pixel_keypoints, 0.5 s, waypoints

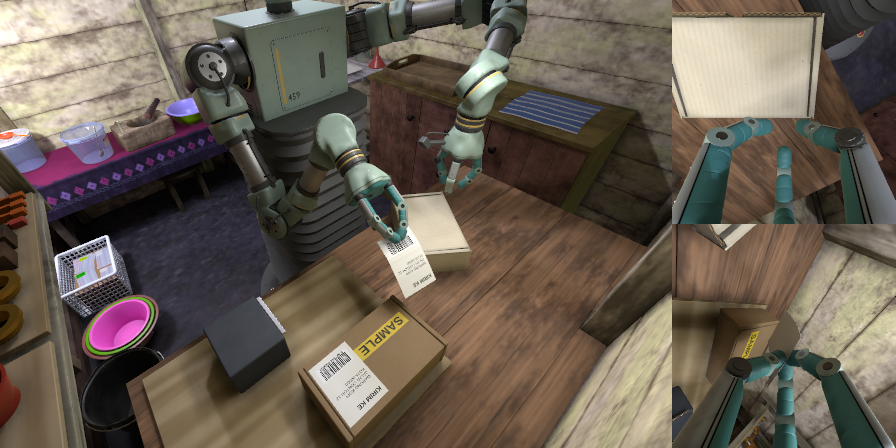R 110 22 590, 49 85 -19, 23 -34 -91, 0, tips 0 -6 146, 6 5 146, -4 5 147. L 288 -101 787, 1 73 68, -54 -57 62, 31, tips 0 24 147, 21 -11 146, -21 -12 146. Base. Camera 1435, -6 -73 -68

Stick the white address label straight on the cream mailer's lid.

R536429509574495562585484550t500516490i480487486m520486484 L627373500605430503623447497i500500500m500500500 B500500500
